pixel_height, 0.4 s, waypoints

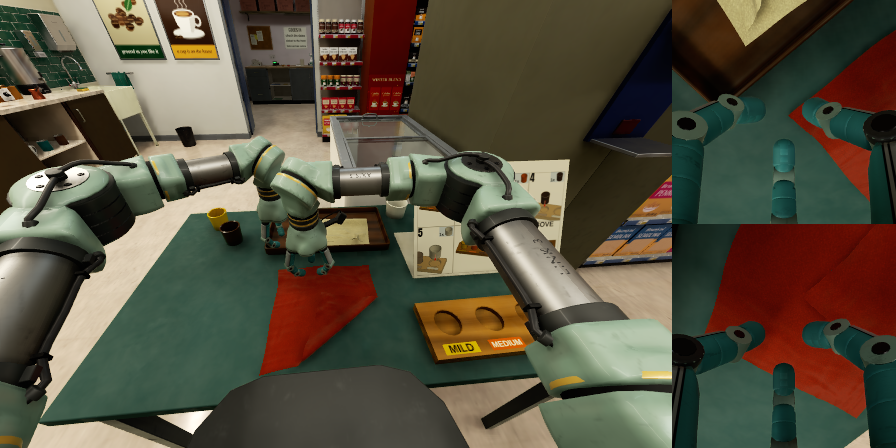R -61 423 368, 2 100 8, 7 8 -99, 32, tips 0 -24 147, 21 12 146, -21 12 147. L -149 423 473, 2 100 8, 99 -1 -11, 32, tips 0 24 147, 21 -12 146, -21 -12 146. Base. Head -5 38. Camera 523, 0 62 79, 100 0 0

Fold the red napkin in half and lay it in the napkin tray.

R266312099494559506500t500500500i500500500m500500500 L270251100494558505501i500500500m500500500 B500500500
